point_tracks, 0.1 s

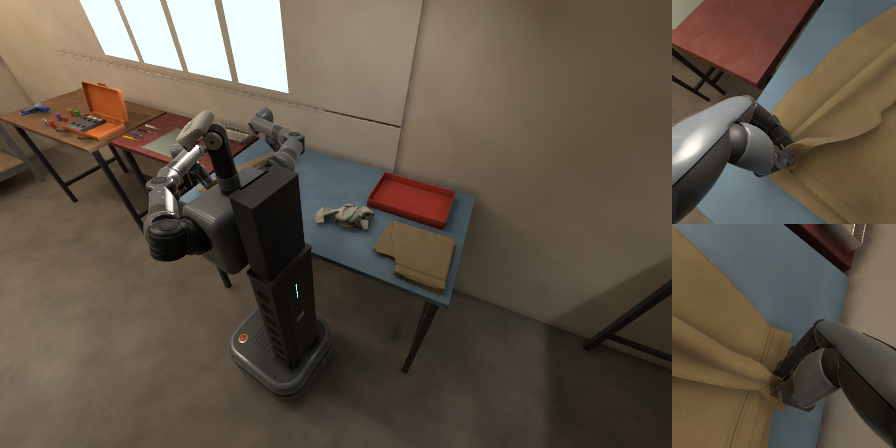R -341 -426 1748, 49 77 41, -46 -17 87, 0, tips 17 31 123, 24 48 124, 6 47 125, -13 48 121. L -634 -208 1520, 45 77 45, 43 25 -86, 0, tips 17 -41 124, 24 -58 124, 6 -58 125, -13 -53 121. Base. Camera 965, 1 -71 -70
0: (264.4, 131.3, 1.699)
1: (277.0, 149.7, 1.739)
2: (276.0, 149.8, 1.757)
3: (0.017, 0.031, 0.123)
4: (0.024, 0.048, 0.124)
5: (0.006, 0.047, 0.125)
6: (-0.013, 0.048, 0.121)
10: (193.9, 161.5, 1.466)
11: (209.8, 182.2, 1.511)
12: (209.5, 181.7, 1.529)
13: (0.017, -0.041, 0.124)
14: (0.024, -0.058, 0.124)
15: (0.006, -0.058, 0.125)
16: (-0.013, -0.053, 0.121)
base: (0.000, 0.000, 0.000)

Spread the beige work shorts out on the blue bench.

0: (264.4, 131.3, 1.698)
1: (277.0, 149.7, 1.739)
2: (276.0, 149.8, 1.757)
3: (0.021, 0.061, 0.111)
4: (0.023, 0.031, 0.116)
5: (0.006, 0.039, 0.120)
6: (-0.012, 0.049, 0.121)
10: (193.9, 161.9, 1.467)
11: (209.7, 182.6, 1.513)
12: (209.4, 182.0, 1.530)
13: (0.021, -0.071, 0.109)
14: (0.023, -0.042, 0.118)
15: (0.006, -0.048, 0.120)
16: (-0.013, -0.052, 0.121)
base: (0.000, 0.000, -0.001)
